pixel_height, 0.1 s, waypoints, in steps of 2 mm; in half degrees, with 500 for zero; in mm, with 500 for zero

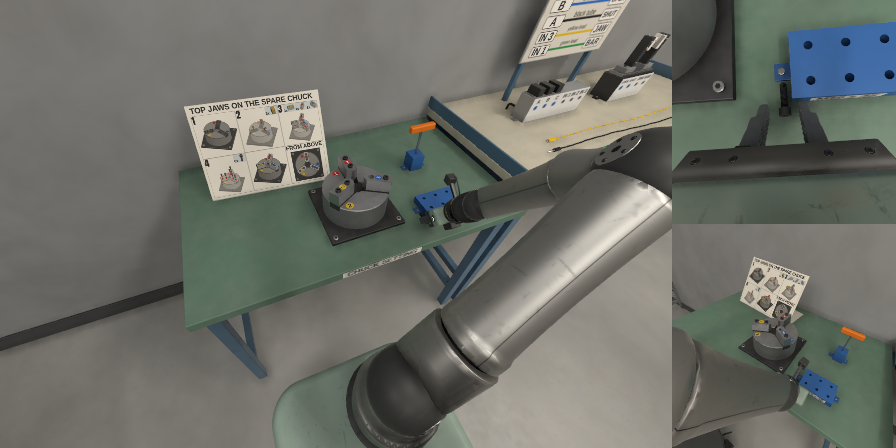R 294 659 573, -21 82 53, 93 0 38, 36. Camera 1487, 0 77 64, 100 0 0

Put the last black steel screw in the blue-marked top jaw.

R428219409500500500500
